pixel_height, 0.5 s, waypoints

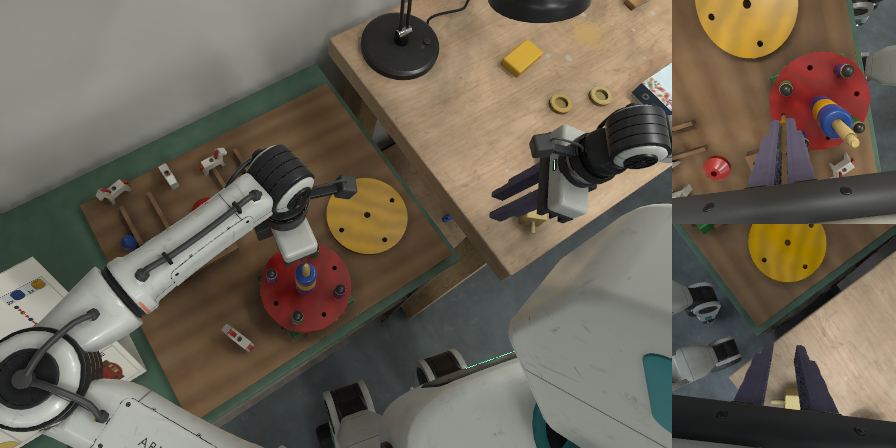R 329 718 307, -25 97 5, 21 0 98, 28. L -31 748 233, 0 100 0, 40 0 -92, 7. Base. Camera 871, 6 94 35, 100 -7 0

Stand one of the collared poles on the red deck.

R500204153 L287248110500500500494 B500500500
